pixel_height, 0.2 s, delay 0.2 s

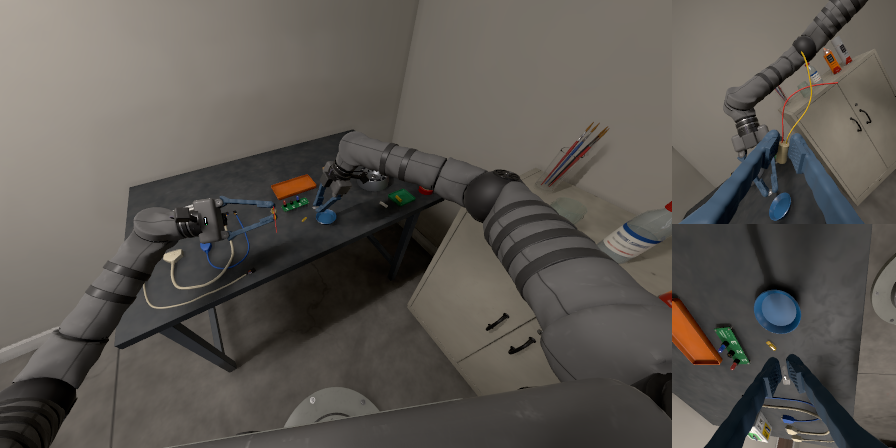R -56 522 571, -42 90 9, 40 28 -87, 8. L -160 379 395, 97 0 23, 16 71 -69, 12. Camera 626, 0 73 68, 100 0 0

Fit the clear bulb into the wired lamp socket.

R303205158508485569492 L270211247500500500488
